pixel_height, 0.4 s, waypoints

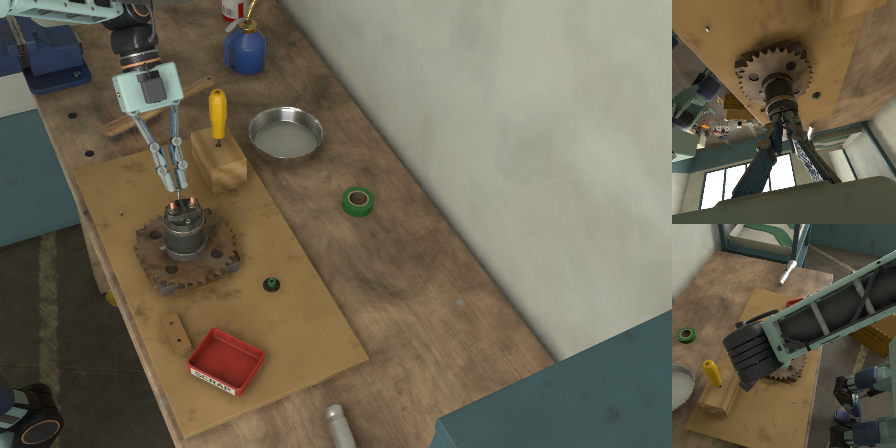R -188 957 902, 29 77 -56, 89 -1 45, 7. Camera 1125, 6 76 65, 100 -8 0

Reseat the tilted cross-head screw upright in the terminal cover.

R173179162500500500493
